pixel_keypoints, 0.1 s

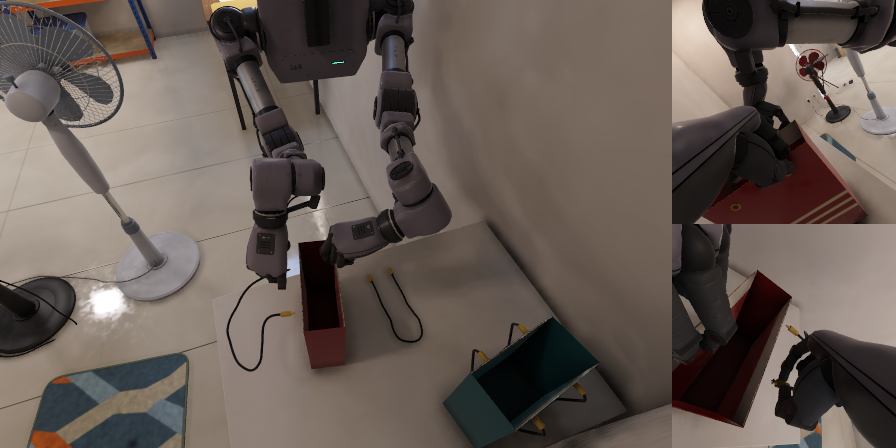R -117 105 769, -4 48 88, -6 87 -48, 0, tips 14 36 108, 21 54 110, 5 45 63, -12 43 56, -28 41 51. L -1 69 765, -32 61 72, 94 13 31, 0, tips 14 -40 124, 21 -52 125, 5 -52 124, -12 -42 56, -27 -39 52. Base. Camera 1615, -2 -62 -78

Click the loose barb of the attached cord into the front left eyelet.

R439536499446562501445580497t506520488i498479483m500500500r500500500l500500500 L518495500502548500493546500t505468482i499516492m500514492r500500500l500500500
